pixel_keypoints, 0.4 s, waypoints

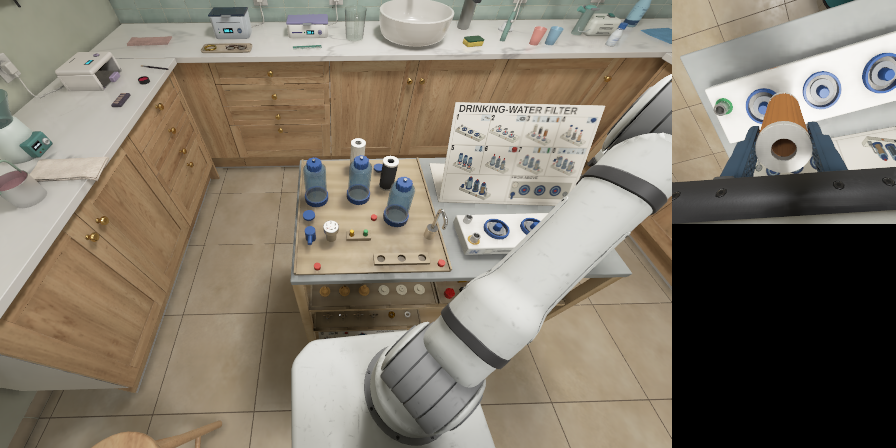R 638 -71 705, -1 61 79, -99 -13 9, 48. Base. Camera 703, 0 -61 -80

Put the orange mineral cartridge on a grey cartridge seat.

R804402521777460519752456518 B500500500
